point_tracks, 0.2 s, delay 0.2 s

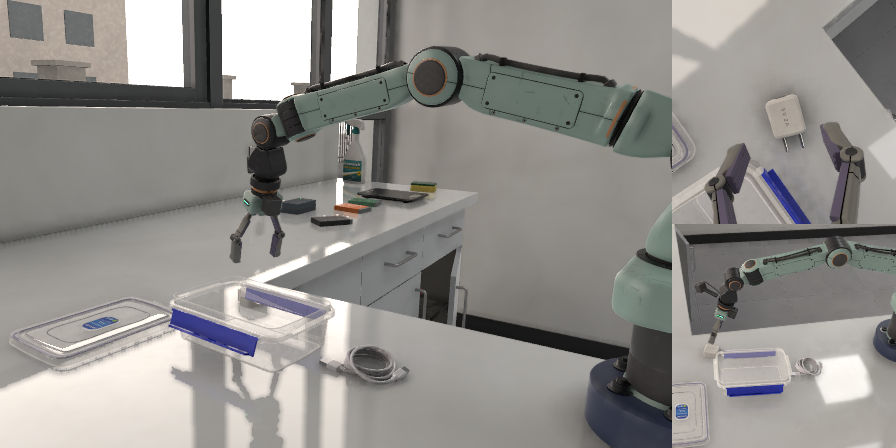R -128 44 903, -18 89 41, 82 -10 57, 59. Camera 326, 3 -98 -21
0: (264.4, 181.4, 0.853)
1: (232.5, 253.8, 0.880)
2: (276.5, 247.4, 0.925)

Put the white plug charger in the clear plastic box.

0: (262.9, 202.7, 0.866)
1: (231.2, 272.9, 0.895)
2: (274.9, 265.9, 0.939)
